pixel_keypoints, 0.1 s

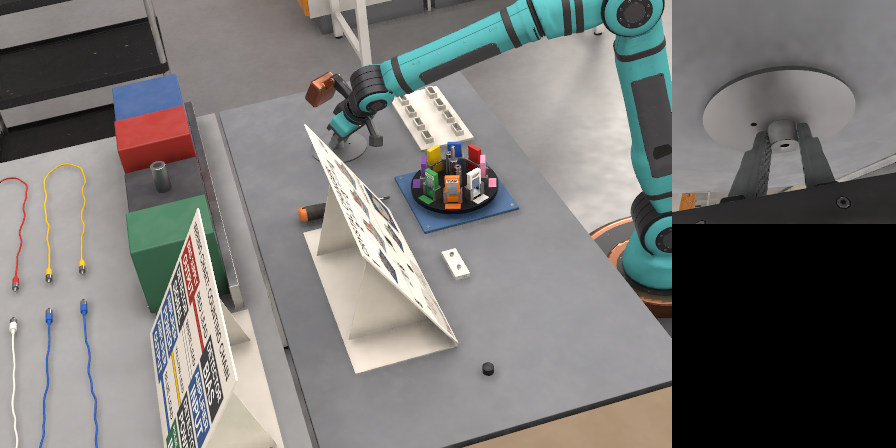R 7 -199 2114, -32 42 85, -68 52 -52, 26. Camera 2041, -12 -78 -62

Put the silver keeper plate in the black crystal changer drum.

R519334500504371497499377503
